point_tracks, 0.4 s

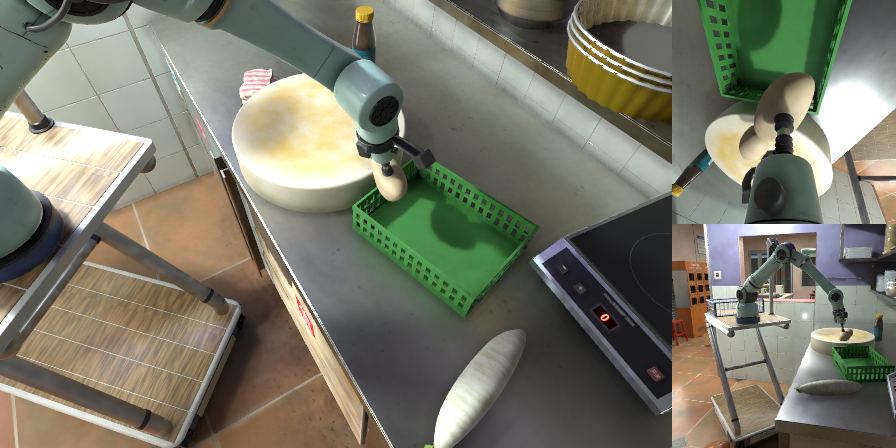R 97 -98 779, 24 45 86, -44 84 -31, 0. Camera 1553, -4 -59 -81
0: (376.7, 130.2, 0.676)
1: (388.7, 166.9, 0.782)
2: (384.4, 175.4, 0.776)

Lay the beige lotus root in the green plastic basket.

0: (431.9, 158.5, 0.644)
1: (434.7, 191.0, 0.753)
2: (431.8, 200.5, 0.746)
